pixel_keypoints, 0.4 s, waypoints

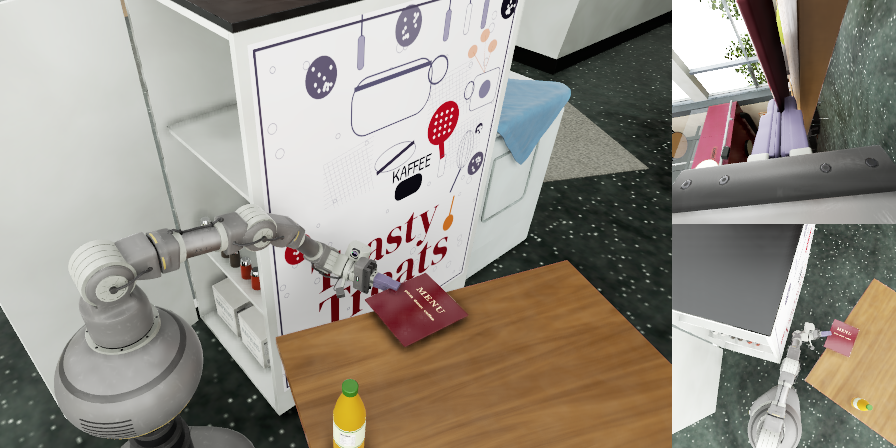R 168 181 1531, 87 33 -36, -3 77 63, 5. Camera 1125, 0 -78 -63

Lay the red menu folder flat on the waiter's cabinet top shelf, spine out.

R504532377546565405543571401
